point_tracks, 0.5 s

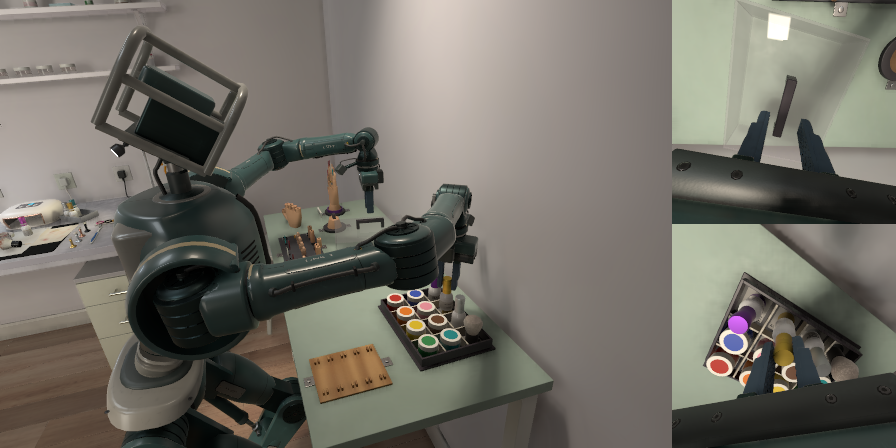R 261 138 879, 5 92 40, 88 15 -46, 21. L 104 -54 1165, 8 91 41, -5 -41 91, 34. Base. Camera 596, -7 -91 -41
0: (449.7, 235.5, 0.832)
1: (437.5, 279.8, 0.889)
2: (455.3, 283.7, 0.870)
10: (366.7, 168.3, 1.116)
11: (367.3, 202.6, 1.190)
12: (369.5, 208.9, 1.141)
base: (0.000, 0.000, 0.000)

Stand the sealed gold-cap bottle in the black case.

0: (449.5, 241.7, 0.838)
1: (434.7, 284.7, 0.898)
2: (457.9, 289.9, 0.873)
10: (366.6, 168.2, 1.116)
11: (367.2, 202.5, 1.190)
12: (369.4, 208.9, 1.141)
